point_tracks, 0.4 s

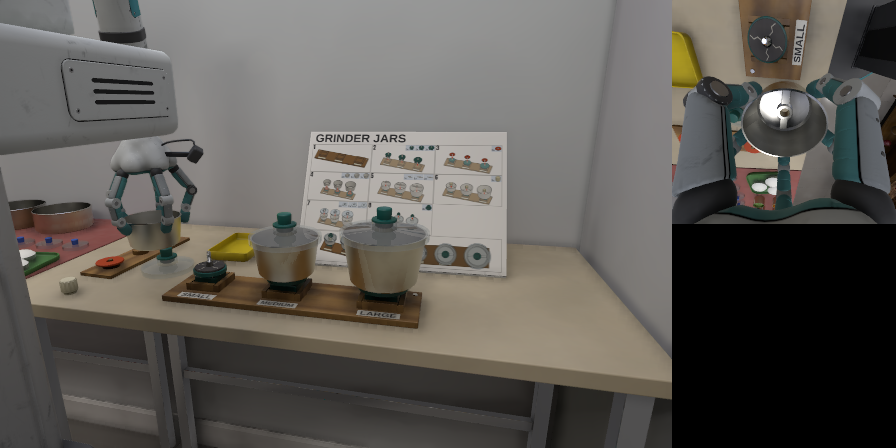R -332 -8 781, 2 96 27, -90 14 -42, 91, tips 0 -53 146, 51 -17 146, 32 44 146, -32 43 146, -50 -16 146. Base. Camera 346, -1 -96 -27
0: (142.3, 151.8, 0.748)
1: (183.8, 214.4, 0.804)
2: (118.1, 222.7, 0.758)
3: (0.000, -0.053, 0.146)
4: (0.051, -0.017, 0.146)
5: (0.032, 0.044, 0.146)
6: (-0.032, 0.043, 0.146)
7: (-0.050, -0.016, 0.146)
base: (0.000, 0.000, 0.000)

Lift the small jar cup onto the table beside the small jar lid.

0: (111.5, 178.3, 0.753)
1: (150.3, 239.4, 0.806)
2: (92.1, 247.6, 0.765)
3: (0.000, -0.036, 0.143)
4: (0.029, -0.010, 0.141)
5: (0.018, 0.024, 0.141)
6: (-0.017, 0.025, 0.141)
7: (-0.029, -0.008, 0.141)
